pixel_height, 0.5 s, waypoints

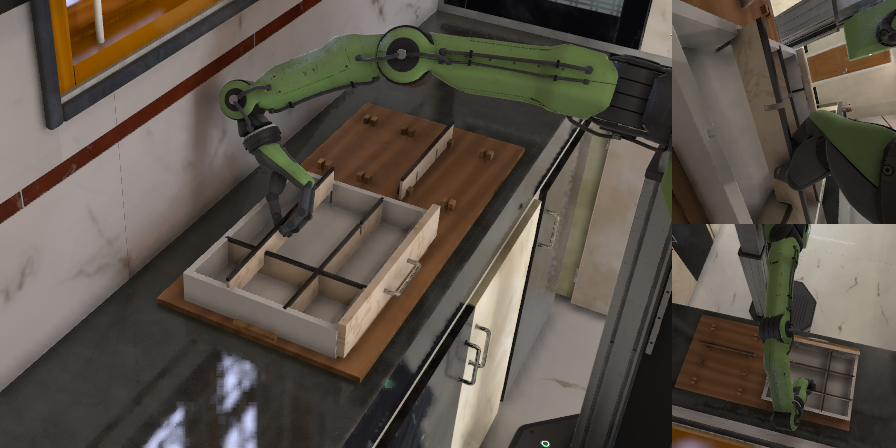R -36 948 1337, -15 82 -55, 98 6 -18, 0, tips 16 41 124, 19 56 125, 5 53 125, -13 50 121. Base. Camera 1017, 3 57 82, 100 -5 0

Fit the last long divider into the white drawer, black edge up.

R283234055500500500500t503534481i501479490m500492495r500498499 B500500500
